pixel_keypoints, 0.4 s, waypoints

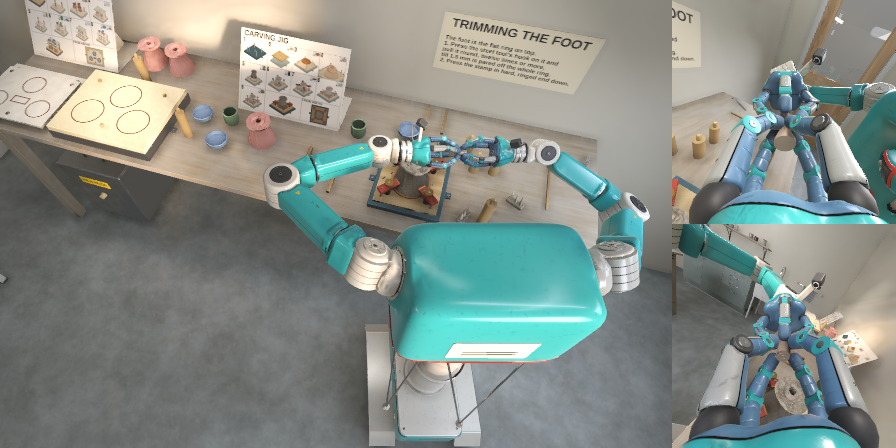R 359 -199 1206, -100 0 2, 1 -64 77, 19, tips 0 -16 123, 15 0 124, 0 16 124, -16 0 124. L 333 -200 1207, 100 1 0, 0 -10 -100, 7, tips 0 10 121, 8 0 122, 0 -11 123, -13 0 122. Base. Camera 1256, 0 -52 -86

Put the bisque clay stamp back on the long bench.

R671391500628394506627389494t500508497i488500495m500488495r512500495 L575391500619391503617392497t500488493i482500488m500522486r521500487 B500500500
